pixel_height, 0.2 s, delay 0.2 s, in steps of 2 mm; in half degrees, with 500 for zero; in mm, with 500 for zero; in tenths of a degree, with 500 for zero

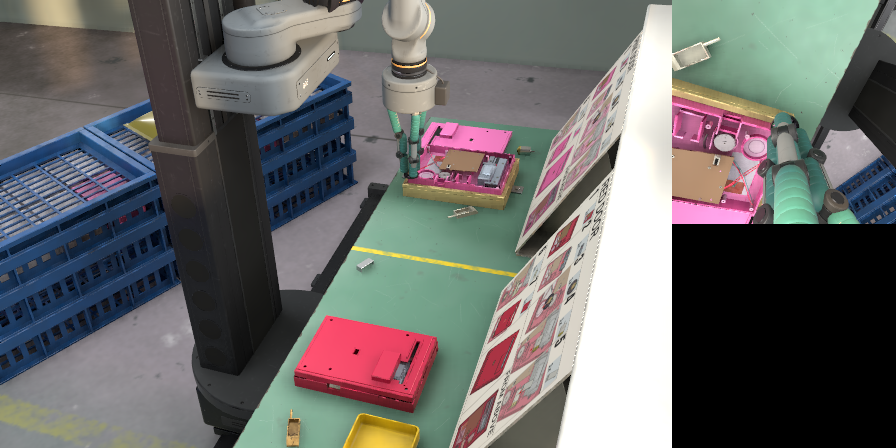R 85 826 1375, -1 100 0, -75 -1 -66, 11. Base. Camera 1650, -4 57 82, 100 7 0

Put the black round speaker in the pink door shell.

R423158410500556500497 B500500500
